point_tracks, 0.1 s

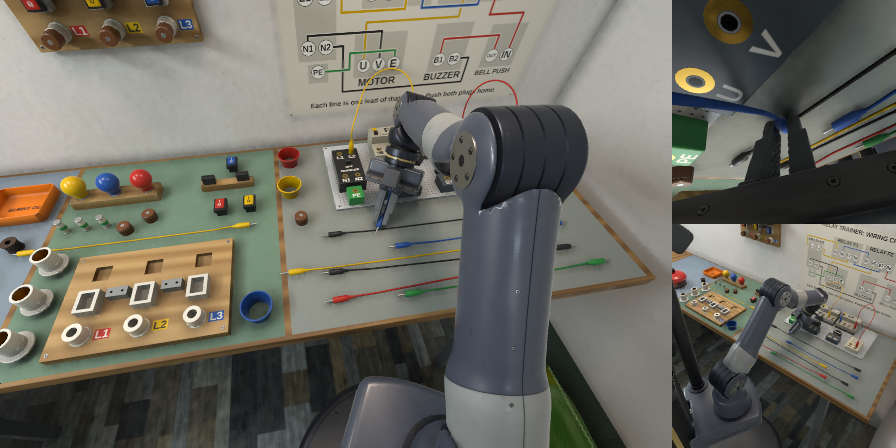R 101 -14 676, -24 91 34, 91 33 -26, 10. Base. Head 20 52. Camera 545, 0 -61 -79
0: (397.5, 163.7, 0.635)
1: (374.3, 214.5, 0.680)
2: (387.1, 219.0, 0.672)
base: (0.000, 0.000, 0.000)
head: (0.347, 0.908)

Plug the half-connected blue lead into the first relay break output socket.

0: (397.5, 161.8, 0.633)
1: (376.3, 213.7, 0.676)
2: (384.9, 216.7, 0.670)
